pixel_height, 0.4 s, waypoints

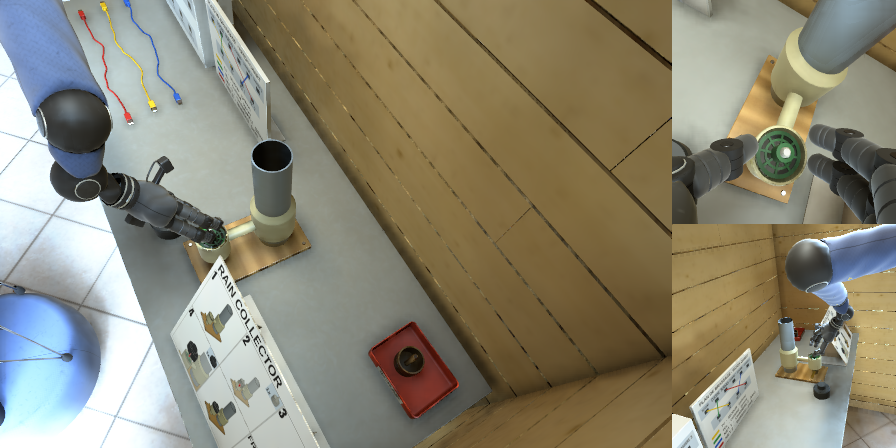R -189 786 436, 54 82 21, 70 -29 -66, 46, tips 0 -36 177, 15 32 178, -15 34 178. Base. Camera 971, 10 87 49, 99 -12 0

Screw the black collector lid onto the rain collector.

R176201195481468523503t500499500i500503500m500501500 B500500500
